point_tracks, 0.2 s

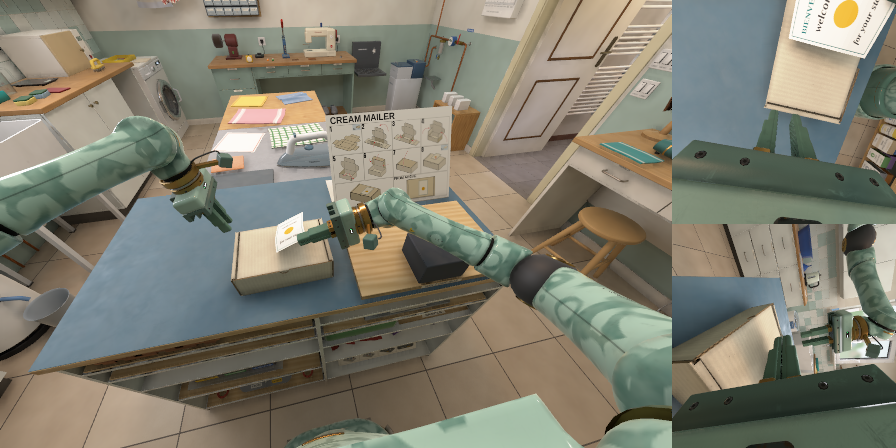R -73 33 504, -95 33 1, -23 -64 -73, 0. L -261 -2 533, 24 64 74, 24 69 -68, 18. Base. Head -12 46. Camera 523, 0 -70 -72
0: (353.1, 220.3, 0.503)
1: (303.8, 240.4, 0.512)
2: (300.8, 235.1, 0.497)
10: (188.0, 183.4, 0.444)
11: (223.6, 227.9, 0.520)
12: (225.0, 216.8, 0.546)
base: (0.000, 0.000, 0.000)
head: (-0.201, 0.798)

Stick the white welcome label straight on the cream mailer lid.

0: (353.2, 220.2, 0.503)
1: (303.9, 240.4, 0.512)
2: (300.9, 235.0, 0.497)
10: (187.9, 183.3, 0.444)
11: (223.6, 227.3, 0.521)
12: (225.0, 217.1, 0.544)
